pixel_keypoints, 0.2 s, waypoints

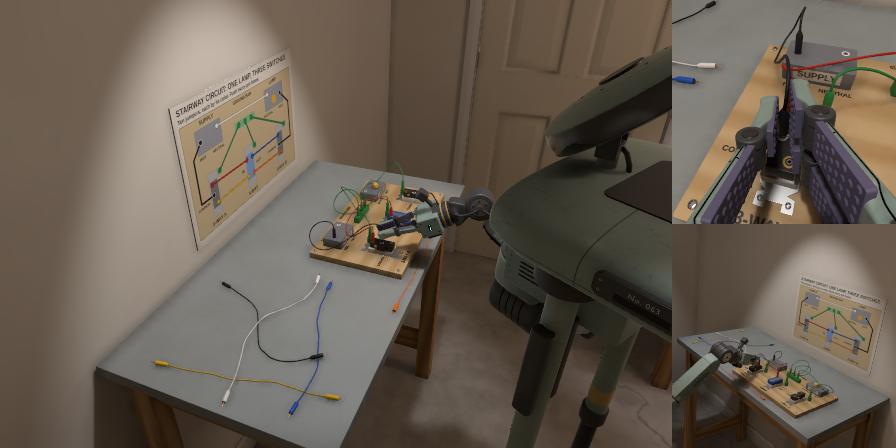R 126 21 1340, -89 28 35, 15 -54 83, 7. Base. Camera 823, -2 -84 -54

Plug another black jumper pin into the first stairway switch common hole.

R591496505547520508548514503 B500500500
